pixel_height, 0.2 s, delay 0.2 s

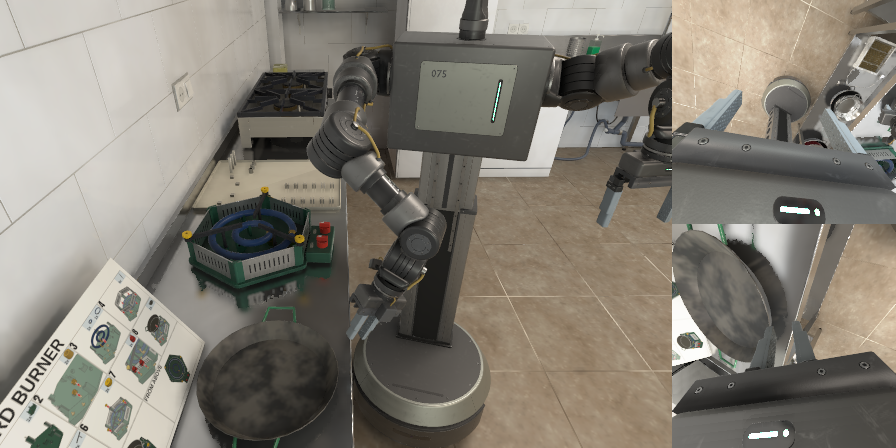R 41 703 640, -45 89 -12, 80 46 39, 24. L 540 406 640, 0 100 0, -99 0 -12, 110. Base. Camera 790, -1 54 84, 100 1 0

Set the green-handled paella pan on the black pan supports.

R347343080490518502500 L634216384 B500500500
